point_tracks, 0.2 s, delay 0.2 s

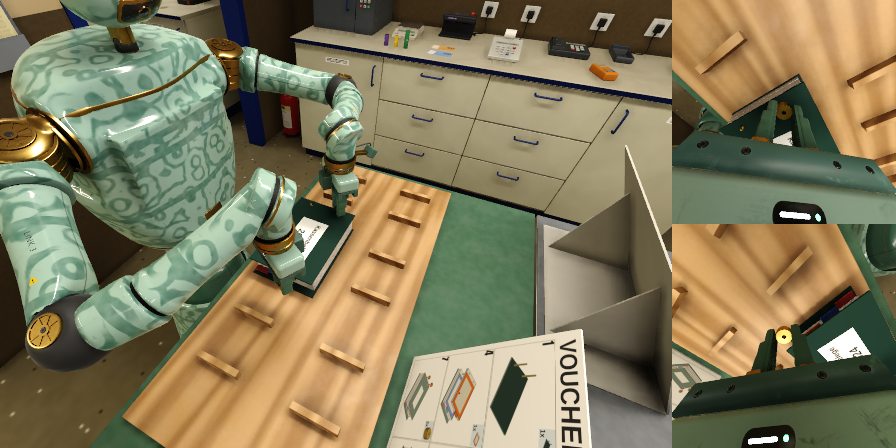R -101 111 587, -2 70 71, -57 -59 57, 21. L 7 -42 768, -2 70 72, 35 68 -65, 21. Base. Camera 609, 2 -70 -72
0: (274.2, 239.8, 0.502)
1: (287.0, 289.1, 0.576)
2: (276.8, 274.0, 0.599)
10: (338.8, 166.4, 0.683)
11: (340.6, 211.6, 0.755)
12: (334.9, 201.2, 0.782)
base: (0.000, 0.000, 0.000)

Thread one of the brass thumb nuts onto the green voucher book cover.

0: (274.2, 239.8, 0.502)
1: (286.1, 287.8, 0.578)
2: (277.6, 275.2, 0.597)
10: (339.0, 168.6, 0.687)
11: (340.3, 212.5, 0.762)
12: (335.4, 203.6, 0.785)
